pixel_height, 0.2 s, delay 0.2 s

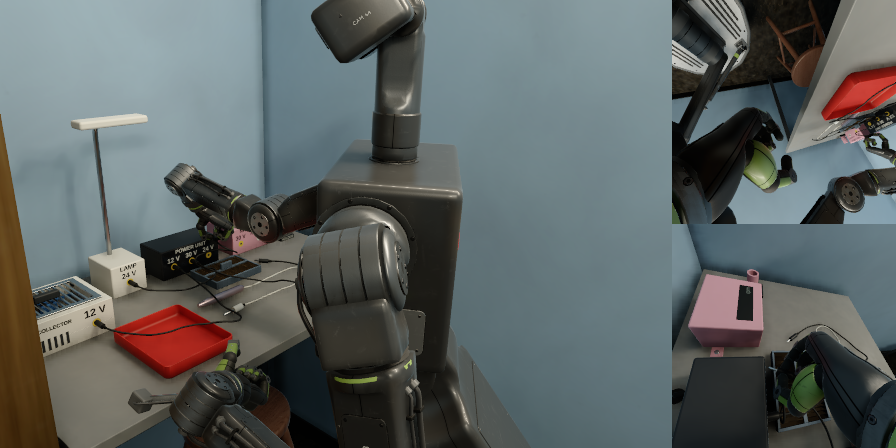R -311 546 1381, -20 96 21, 92 11 37, 0, tips 18 35 107, 19 54 108, 7 45 63, -10 43 55, -22 42 51. L -147 526 805, 6 -19 98, -15 -97 -18, 14, tips 17 -27 106, 17 -67 107, 7 -44 74, -10 -41 66, -22 -39 59. Base. Camera 624, 1 33 94, 100 -2 0

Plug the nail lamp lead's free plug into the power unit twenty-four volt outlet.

R214242072501501500500t503525483i505478483m500500500r500500500l501499501 L240355098500500500501t500501500i500500500m500500500r500500500l500500500 B500500500
